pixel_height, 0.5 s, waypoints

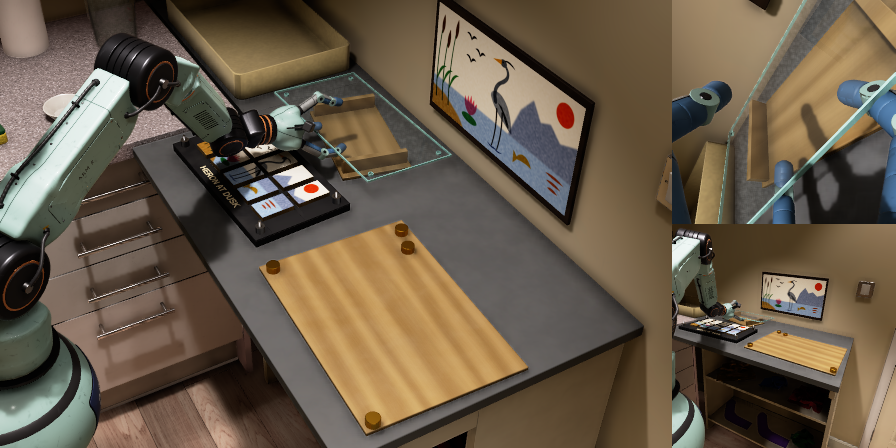R -11 1103 1638, 81 28 51, -23 96 -15, 89, tips 0 -52 146, 46 26 147, -45 26 146. Base. Camera 1171, 0 64 77, 100 0 0

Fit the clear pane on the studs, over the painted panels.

R329119081507500490499t500500501i498498500m500500501 B500500500
